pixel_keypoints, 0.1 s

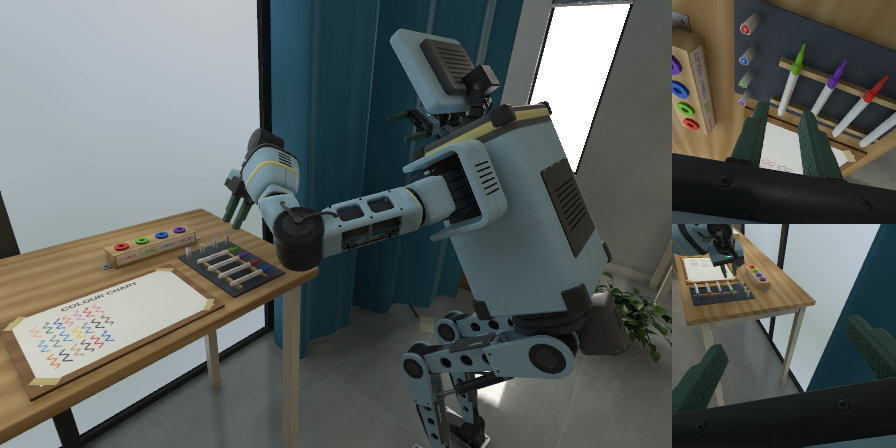R 213 -320 1208, -93 30 -22, -38 -69 62, 110. L -264 -7 918, -45 88 17, 74 47 -48, 29. Base. Camera 472, 6 -92 -40

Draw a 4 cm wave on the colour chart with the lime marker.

R593344500 L400440502394513498382503503 B500500500
